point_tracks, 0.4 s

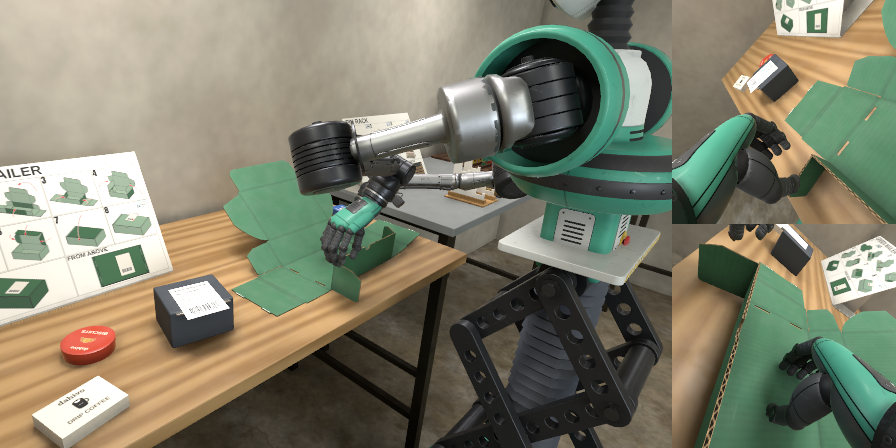R 22 81 1200, -9 93 36, -85 12 -51, 49, tips 15 15 125, 21 79 125, 4 79 125, -12 80 122, -28 82 109. L 15 69 986, -8 92 38, 87 -13 48, 36, tips 15 -21 125, 21 -72 125, 4 -72 125, -12 -72 121, -28 -75 110. Base. Camera 1308, 6 -93 -36
0: (347.7, 211.0, 1.157)
1: (354.1, 251.4, 1.218)
2: (332.2, 255.3, 1.183)
3: (0.015, 0.015, 0.125)
4: (0.021, 0.079, 0.125)
5: (0.004, 0.079, 0.125)
6: (-0.012, 0.080, 0.122)
7: (-0.028, 0.082, 0.109)
10: (346.6, 202.9, 0.941)
11: (352.7, 252.5, 1.000)
12: (330.8, 256.5, 0.973)
13: (0.015, -0.021, 0.125)
14: (0.021, -0.072, 0.125)
15: (0.004, -0.072, 0.125)
16: (-0.012, -0.072, 0.121)
17: (-0.028, -0.075, 0.110)
base: (0.000, 0.000, 0.000)

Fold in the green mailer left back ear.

0: (348.8, 214.6, 1.163)
1: (355.4, 254.7, 1.224)
2: (332.4, 258.7, 1.187)
3: (0.015, 0.011, 0.124)
5: (0.004, 0.079, 0.126)
6: (-0.013, 0.080, 0.122)
10: (346.9, 193.4, 0.933)
11: (353.3, 244.1, 0.991)
12: (330.8, 247.5, 0.966)
13: (0.015, -0.021, 0.124)
14: (0.021, -0.072, 0.126)
